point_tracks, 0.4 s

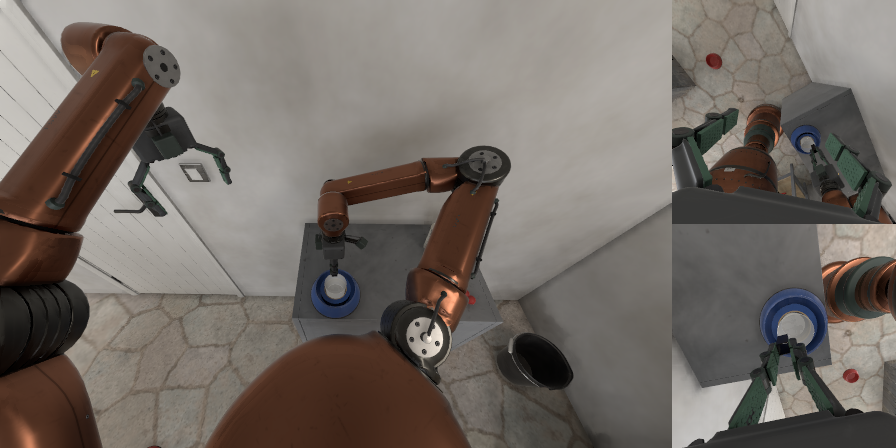R -7 143 752, 0 64 77, 3 77 -64, 19. L -323 -65 523, 0 65 76, 72 -53 45, 138. Camera 825, 0 -65 -76
0: (332.5, 245.7, 0.660)
1: (332.8, 260.5, 0.765)
2: (333.0, 270.9, 0.740)
10: (167.6, 149.0, 0.432)
11: (228.4, 180.4, 0.559)
12: (160.6, 212.5, 0.487)

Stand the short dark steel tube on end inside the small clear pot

0: (333.8, 253.3, 0.649)
1: (333.9, 270.4, 0.747)
2: (334.1, 275.9, 0.734)
10: (167.7, 149.1, 0.432)
11: (228.4, 180.3, 0.559)
12: (160.7, 212.5, 0.488)
